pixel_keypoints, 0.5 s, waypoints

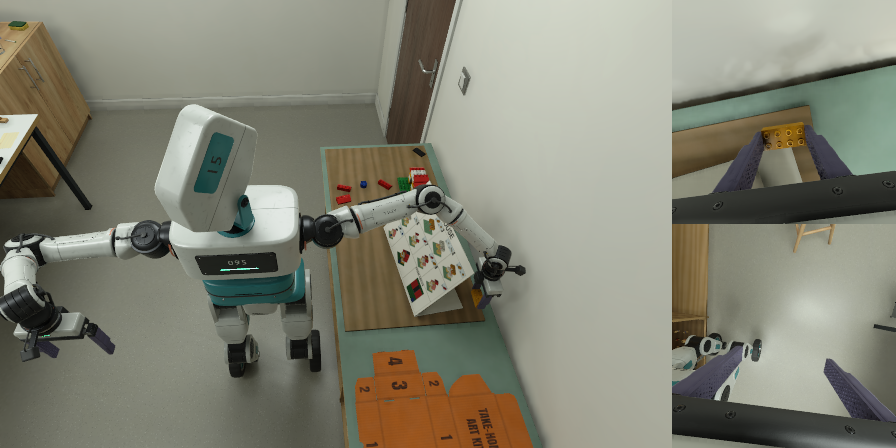R -650 323 1001, -3 62 78, -100 4 -7, 128. L 515 263 1408, 4 62 79, 4 79 -62, 62. Base. Camera 1336, 3 -62 -78

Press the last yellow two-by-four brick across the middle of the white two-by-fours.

R223658500 L660553425655596432649568429
